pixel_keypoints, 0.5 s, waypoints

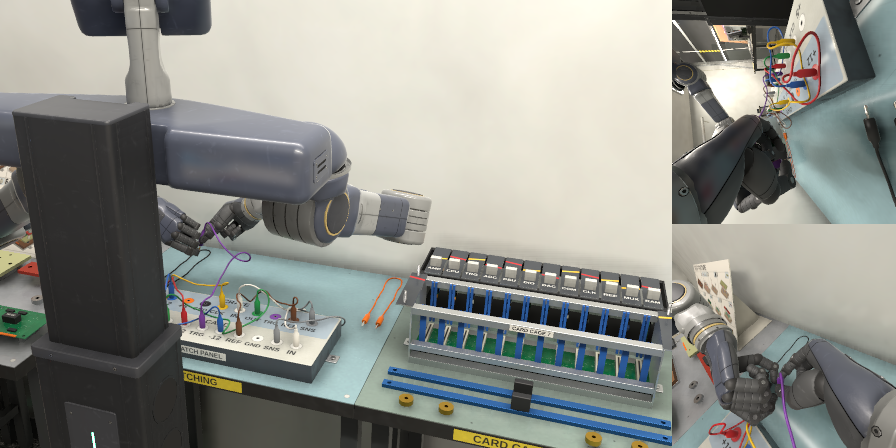R -289 28 1606, -75 66 6, -13 -24 96, 0, tips 13 39 124, 17 58 125, 6 45 63, -10 43 56, -22 42 51. L -300 55 1611, 74 47 49, -34 -37 86, 6, tips 17 -32 107, 18 -62 108, 6 -44 73, -10 -40 64, -21 -39 58. Base. Camera 787, 1 -92 -39

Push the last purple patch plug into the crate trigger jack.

R408464500t505528487i504472486m500500500r500500500l500500500 L297474481t500500500i501500500m500500500r500500503l500500501
